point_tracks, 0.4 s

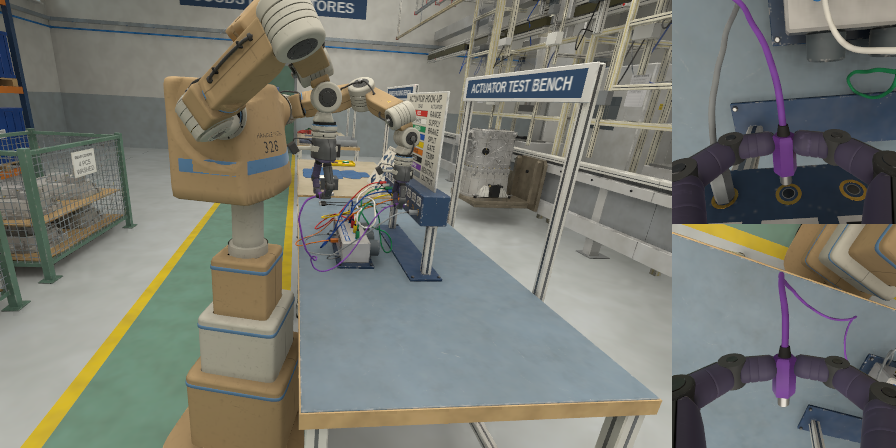R -36 -60 902, -5 95 31, -36 -31 88, 9, tips 0 -12 128, 0 13 131. L 205 -53 1243, -8 94 32, -6 -32 94, 9, tips 0 13 129, 0 -13 130. Base. Camera 550, 5 -95 -32
0: (322.6, 148.5, 0.864)
1: (322.4, 199.7, 0.889)
2: (318.5, 196.8, 0.914)
3: (0.000, -0.012, 0.128)
4: (0.000, 0.013, 0.131)
10: (400.8, 172.1, 1.205)
11: (395.1, 206.1, 1.257)
12: (397.0, 208.6, 1.229)
13: (0.000, 0.013, 0.129)
14: (0.000, -0.013, 0.130)
base: (0.000, 0.000, 0.000)

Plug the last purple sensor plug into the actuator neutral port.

0: (322.5, 148.5, 0.864)
1: (321.7, 199.3, 0.893)
2: (319.0, 197.2, 0.910)
3: (0.000, 0.001, 0.120)
4: (0.000, -0.009, 0.117)
10: (403.2, 174.9, 1.208)
11: (398.1, 209.2, 1.256)
12: (399.5, 210.9, 1.237)
13: (0.000, -0.001, 0.119)
14: (0.000, 0.008, 0.118)
